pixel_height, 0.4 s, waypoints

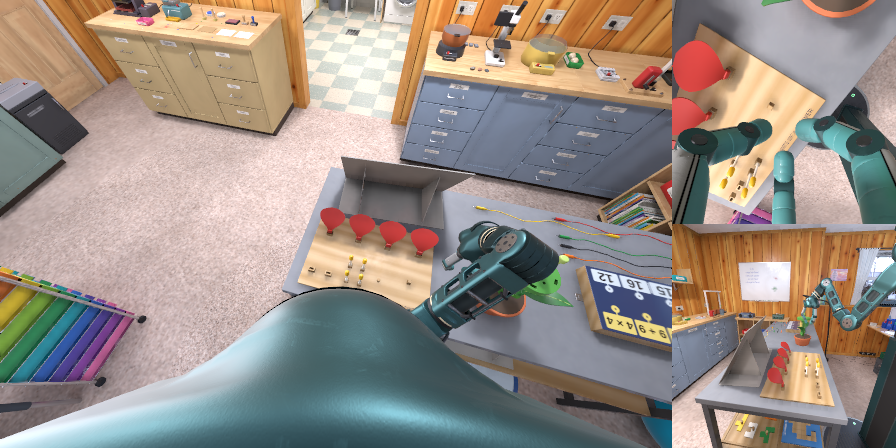R 312 579 241, -1 100 6, -26 5 -96, 24, tips 0 -21 152, 18 10 153, -18 10 152. Base. Camera 819, 0 85 53, 100 0 0

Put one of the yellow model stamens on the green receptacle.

R392268171503475503501t500500500i500501500m500500500 B500500500
